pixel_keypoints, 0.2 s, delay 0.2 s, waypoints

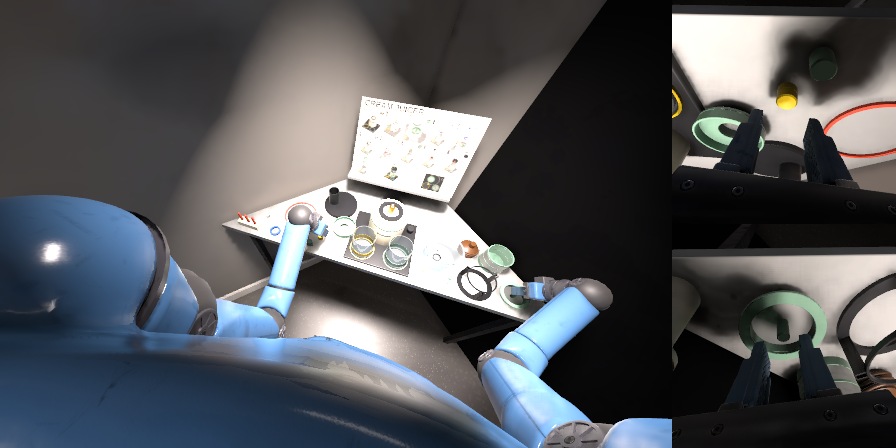R 639 235 771, 5 27 96, -99 -12 9, 32. L -64 25 902, 20 21 96, -88 -40 27, 44. Base. Camera 1625, 0 -55 -83

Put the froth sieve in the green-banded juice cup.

R707605533686606528670602528 L474498500477503500490513500 B500501500
